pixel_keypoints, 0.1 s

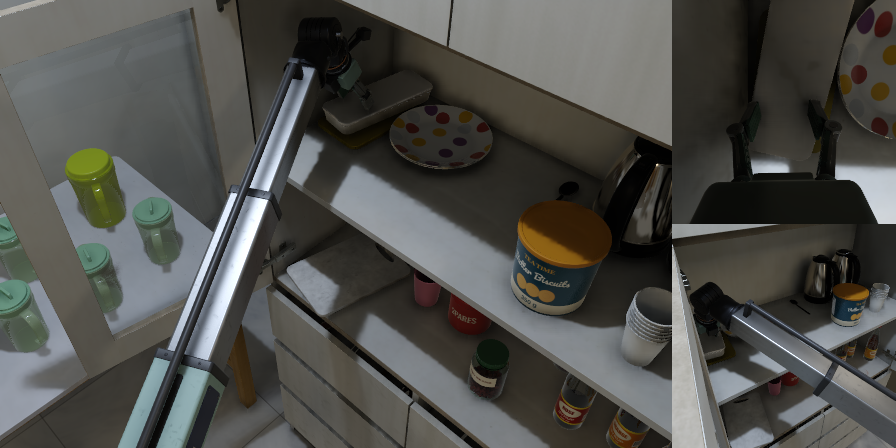R 44 -286 1516, 33 37 87, 76 44 -47, 62. Base. Camera 2154, -2 -71 -70

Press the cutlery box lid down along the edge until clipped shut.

R500272506504307505531326505 B500500500
